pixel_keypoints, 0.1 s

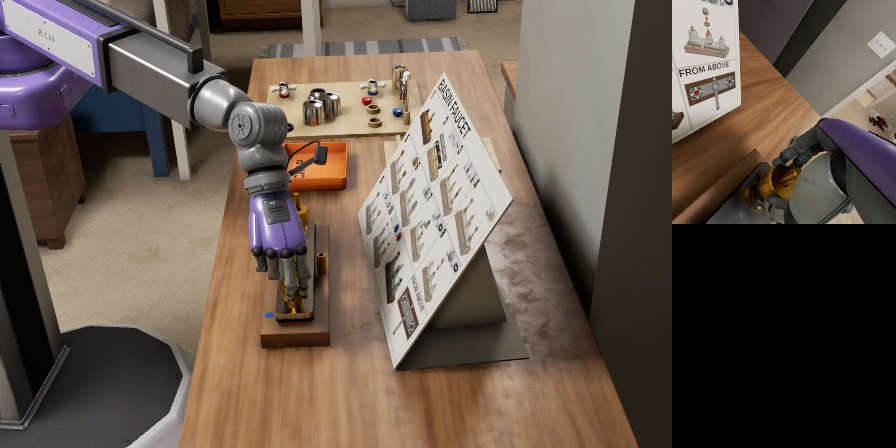R -61 85 1265, 5 84 54, 23 52 -82, 28, tips 15 26 122, 25 68 123, 5 69 123, -8 29 67, -16 30 58. Camera 824, -4 -85 -53

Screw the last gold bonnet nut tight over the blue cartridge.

R452481500461576495453596505t505530488i497483495m500484494r500500497l500501499
